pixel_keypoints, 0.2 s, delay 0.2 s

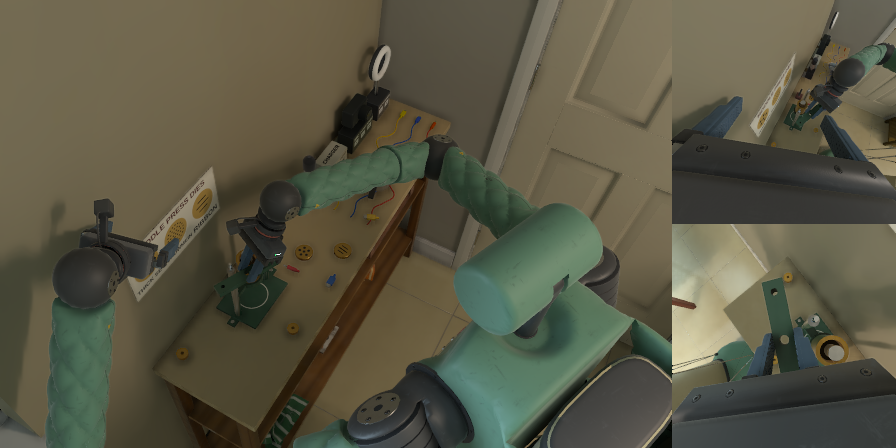R -201 108 1441, -40 75 52, -59 -65 47, 28. L -342 22 1107, 8 -26 96, 97 25 -1, 110. Camera 1467, 3 -60 -80

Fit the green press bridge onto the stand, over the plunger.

R425461504417533503405522496 L276550500341531500269503500
